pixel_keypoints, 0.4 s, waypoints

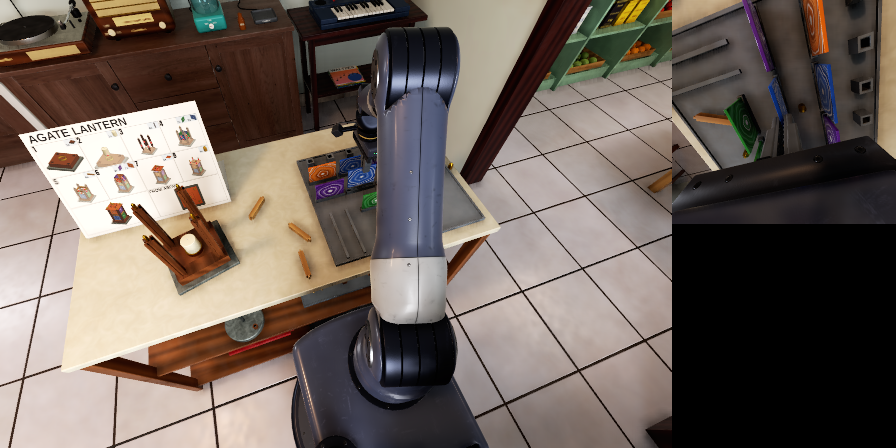R 87 -169 882, 0 54 84, -33 -79 51, 4. Base. Camera 757, 0 -55 -84

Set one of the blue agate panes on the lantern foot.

R526296321523364346522357342 B500500500
